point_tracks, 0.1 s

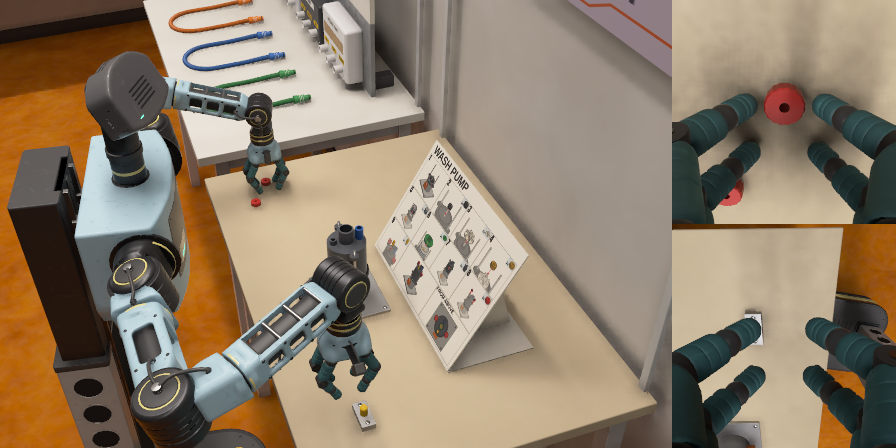R 16 262 1388, 4 78 63, -95 22 -21, 27, tips 19 -22 131, 19 21 131, -19 21 131, -19 -21 131. L -180 -106 2167, 4 78 62, 95 -22 22, 34, tips 19 25 131, 19 -24 131, -19 -24 131, -19 25 131. Base. Camera 1277, -4 -78 -62
0: (342.3, 329.4, 1.313)
1: (358.1, 375.9, 1.393)
2: (331.4, 383.3, 1.383)
3: (0.019, -0.022, 0.131)
4: (0.019, 0.021, 0.131)
5: (-0.019, 0.021, 0.131)
6: (-0.019, -0.021, 0.131)
10: (261.9, 143.7, 2.092)
11: (276.2, 180.1, 2.173)
12: (256.4, 184.5, 2.162)
13: (0.019, 0.025, 0.131)
14: (0.019, -0.024, 0.131)
15: (-0.019, -0.024, 0.131)
16: (-0.019, 0.025, 0.131)
base: (0.000, 0.000, 0.000)

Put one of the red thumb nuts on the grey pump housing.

0: (342.3, 329.5, 1.313)
1: (358.2, 375.9, 1.393)
2: (331.3, 383.3, 1.383)
4: (0.019, 0.022, 0.131)
10: (262.0, 143.9, 2.092)
11: (274.4, 180.8, 2.171)
12: (258.4, 184.2, 2.162)
13: (0.019, 0.018, 0.131)
14: (0.019, -0.019, 0.131)
15: (-0.019, -0.019, 0.131)
16: (-0.019, 0.020, 0.131)
